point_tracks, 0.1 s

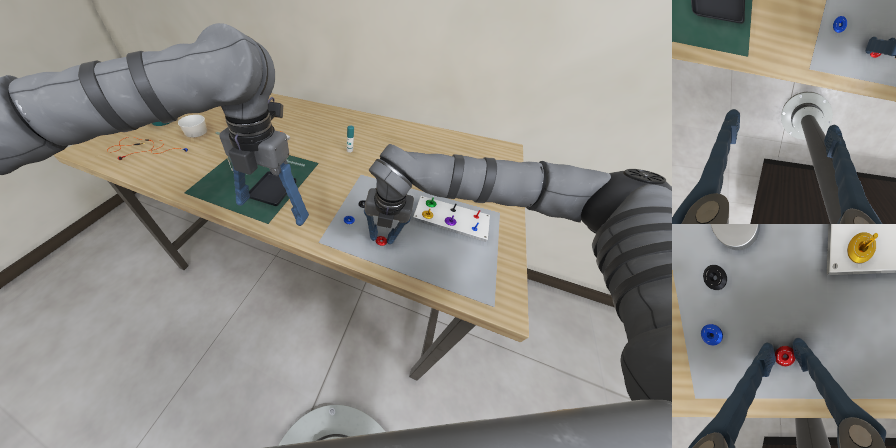R 124 30 703, 5 51 86, 96 21 -19, 27. L -129 -34 528, 0 66 75, 92 30 -26, 124. Camera 562, 0 -66 -75
0: (386.8, 208.9, 0.600)
1: (372.9, 232.2, 0.707)
2: (390.5, 236.1, 0.698)
10: (257.1, 154.5, 0.438)
11: (302.3, 216.2, 0.509)
12: (240.7, 196.2, 0.547)

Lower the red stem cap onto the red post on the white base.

0: (386.0, 209.2, 0.602)
1: (374.0, 232.4, 0.709)
2: (389.9, 237.4, 0.698)
10: (257.2, 154.4, 0.438)
11: (302.3, 216.1, 0.509)
12: (240.8, 196.1, 0.547)
